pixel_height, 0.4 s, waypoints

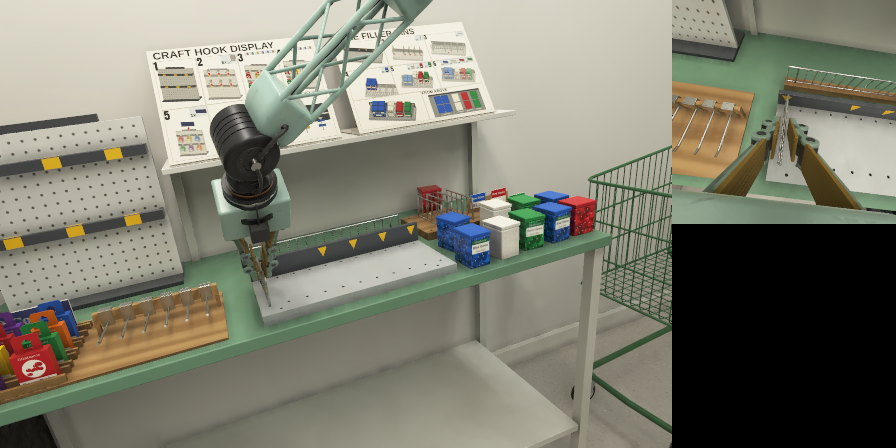R -204 337 785, -18 82 54, 95 0 32, 16. Base. Camera 425, -4 32 95, 99 12 0

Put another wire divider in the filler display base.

R258261100 B500500500
